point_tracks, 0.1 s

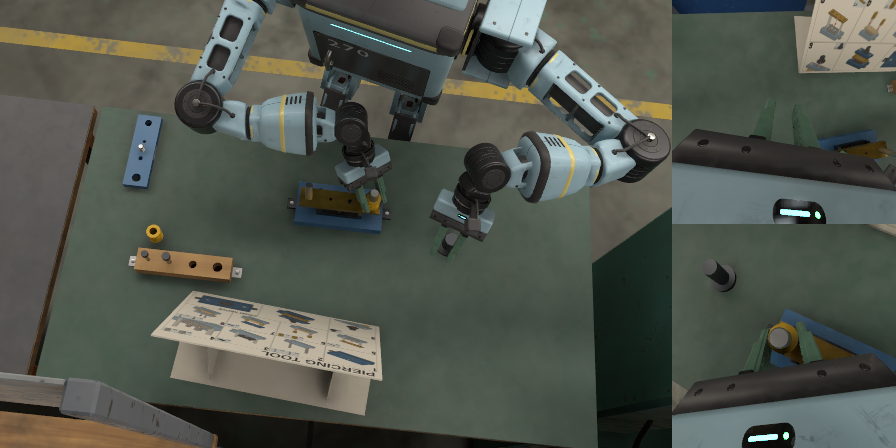R 84 -50 1524, 26 74 62, -85 48 -22, 34. L 214 56 1360, -29 76 58, -90 -42 10, 25. Base. Camera 2349, 5 -34 -94
0: (360.1, 157.6, 1.450)
1: (382.7, 195.1, 1.530)
2: (362.4, 206.4, 1.518)
10: (466.4, 204.4, 1.290)
11: (431.8, 246.3, 1.362)
12: (452.3, 255.9, 1.358)
base: (0.000, 0.000, 0.000)

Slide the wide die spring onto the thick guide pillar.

0: (360.1, 157.5, 1.449)
1: (385.7, 193.4, 1.531)
2: (359.3, 208.0, 1.516)
10: (466.3, 204.5, 1.290)
11: (431.8, 246.4, 1.362)
12: (452.2, 255.9, 1.358)
